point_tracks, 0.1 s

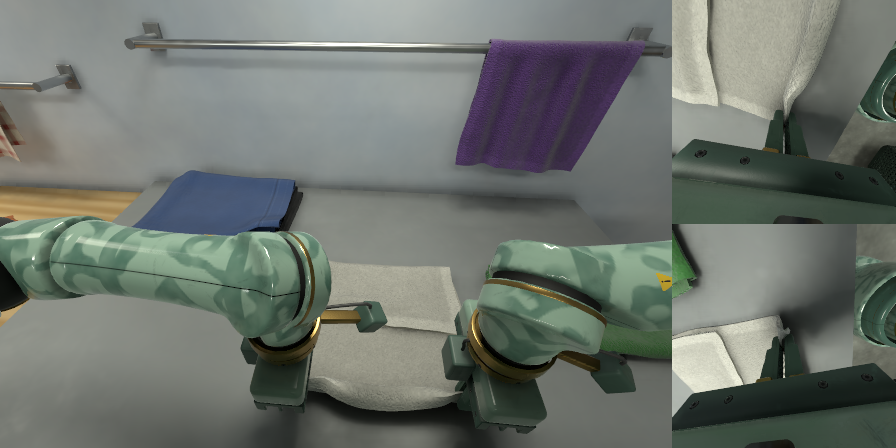R 157 206 379, 1 73 68, -9 68 -73, 4. L -48 196 395, 1 73 69, -8 68 -73, 5. Base. Head 5 38. Camera 1257, 0 -79 -62
0: (500.3, 348.2, 0.297)
1: (464.0, 383.9, 0.388)
2: (468.3, 405.9, 0.370)
10: (285.7, 333.1, 0.313)
11: (294.7, 390.7, 0.386)
12: (298.1, 370.1, 0.404)
base: (0.000, 0.000, 0.000)
head: (0.088, 0.662)

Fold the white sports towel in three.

0: (503.0, 322.2, 0.292)
1: (465.9, 365.3, 0.382)
2: (469.8, 384.4, 0.366)
10: (286.3, 307.1, 0.309)
11: (295.5, 368.2, 0.384)
12: (298.3, 352.1, 0.399)
head: (0.089, 0.663)
